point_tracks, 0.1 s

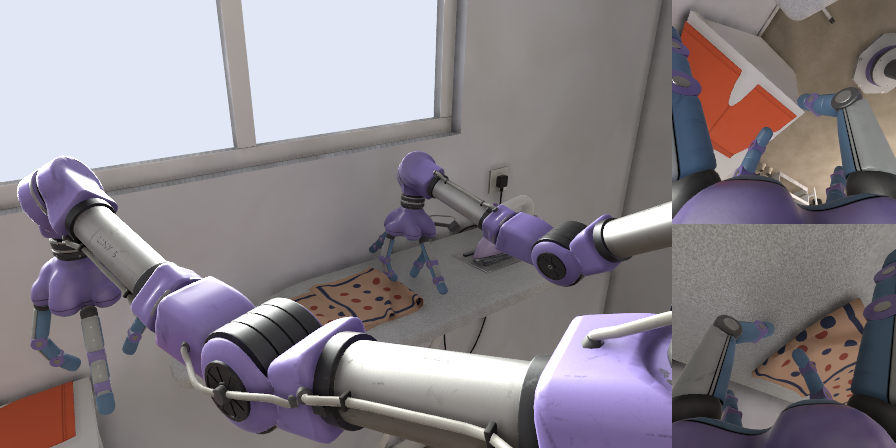R 178 128 1236, -7 95 29, -86 9 -51, 45, tips 0 -32 179, 143 0 160, 0 32 179, -145 0 159. L -374 204 752, -1 91 41, 88 -18 43, 60, tips 0 40 179, 145 0 158, 0 -39 179, -145 0 158. Camera 1491, -4 -93 -36
0: (408.4, 228.3, 1.201)
1: (412.7, 270.2, 1.252)
2: (393.3, 273.8, 1.219)
3: (0.000, -0.032, 0.179)
4: (0.143, 0.000, 0.160)
5: (0.000, 0.032, 0.179)
6: (-0.145, 0.000, 0.159)
10: (84.6, 286.3, 0.704)
11: (127.0, 343.8, 0.770)
12: (71.9, 358.8, 0.735)
13: (0.000, 0.040, 0.179)
14: (0.145, 0.000, 0.158)
15: (0.000, -0.039, 0.179)
16: (-0.145, 0.000, 0.158)

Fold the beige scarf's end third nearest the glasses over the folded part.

0: (412.6, 224.3, 1.203)
1: (416.8, 266.3, 1.254)
2: (397.6, 269.8, 1.222)
3: (0.000, -0.032, 0.178)
4: (0.147, 0.000, 0.156)
6: (-0.146, 0.000, 0.158)
10: (84.8, 286.2, 0.704)
11: (127.3, 343.7, 0.770)
12: (71.9, 358.8, 0.735)
13: (0.000, 0.040, 0.178)
14: (0.146, 0.000, 0.158)
15: (0.000, -0.040, 0.179)
16: (-0.146, 0.000, 0.158)
